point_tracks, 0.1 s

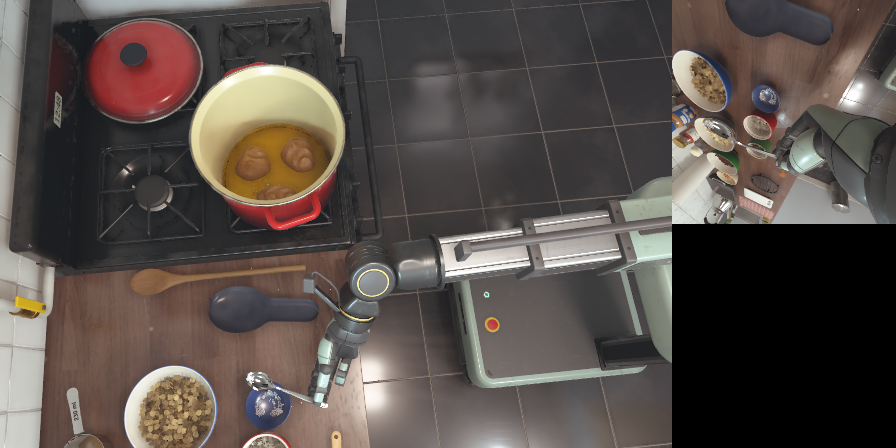R -29 279 844, -30 93 -24, -5 23 97, 0, tips 14 40 124, 24 49 125, 5 52 125, -11 43 56. Camera 1059, 1 -29 -96
0: (338.7, 323.6, 0.873)
1: (316.9, 396.4, 0.834)
2: (316.7, 395.3, 0.854)
3: (0.014, 0.040, 0.124)
4: (0.024, 0.049, 0.125)
5: (0.005, 0.052, 0.125)
6: (-0.011, 0.043, 0.056)

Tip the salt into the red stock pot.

0: (348.7, 299.2, 0.824)
1: (312.5, 369.5, 0.787)
2: (312.3, 368.9, 0.807)
3: (0.015, 0.056, 0.118)
4: (0.021, 0.039, 0.121)
5: (0.005, 0.045, 0.121)
6: (-0.010, 0.042, 0.056)
